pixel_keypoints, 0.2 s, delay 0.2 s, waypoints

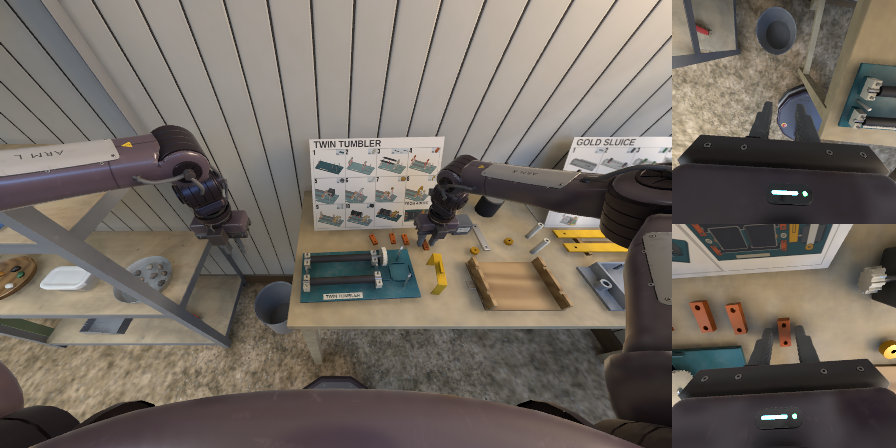R 296 60 739, 0 64 77, 100 -5 4, 30. L -259 63 583, 0 64 77, 100 -3 3, 30. Base. Head 0 50. Camera 625, 0 -64 -77

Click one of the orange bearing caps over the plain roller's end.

R601490500585526501591526499 L382489501410534500391535500 B500500500 E500500
